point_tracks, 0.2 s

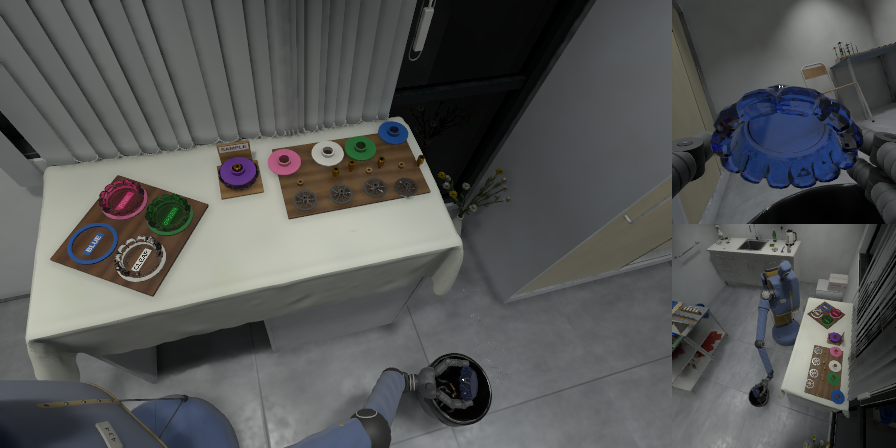R 486 598 1451, 99 -4 -12, 2 99 -16, 115, tips 0 -70 177, 15 66 178, -15 69 178. Base. Camera 1908, 7 -51 -86
0: (431.5, 381.6, 1.466)
1: (462.7, 363.2, 1.462)
2: (465.4, 400.8, 1.441)
3: (0.000, -0.070, 0.177)
4: (0.015, 0.066, 0.178)
5: (-0.015, 0.069, 0.178)
base: (0.000, 0.000, 0.000)

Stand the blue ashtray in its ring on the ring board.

0: (438.3, 380.3, 1.427)
1: (470.4, 365.6, 1.441)
2: (469.1, 398.9, 1.429)
3: (0.000, -0.053, 0.178)
4: (0.015, 0.050, 0.178)
5: (-0.015, 0.055, 0.180)
